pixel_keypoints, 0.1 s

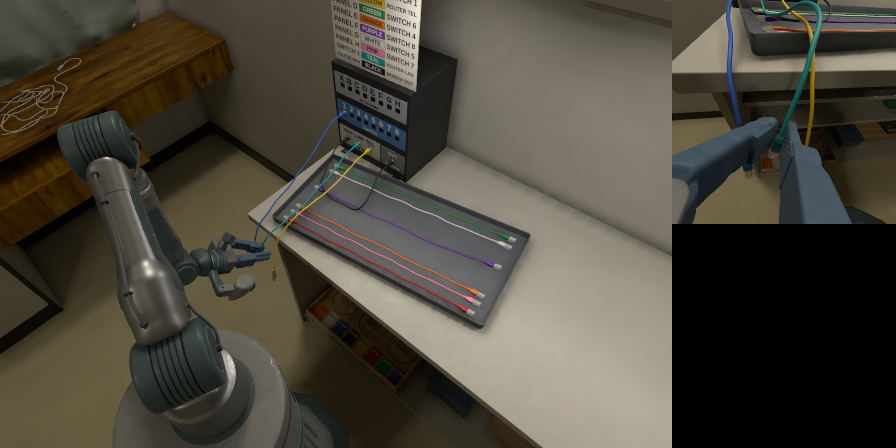R -203 86 1226, 73 -7 68, 48 75 -44, 10. Base. Camera 1681, -9 -63 -77

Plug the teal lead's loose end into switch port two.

R385536482425529475426538479 B500500500
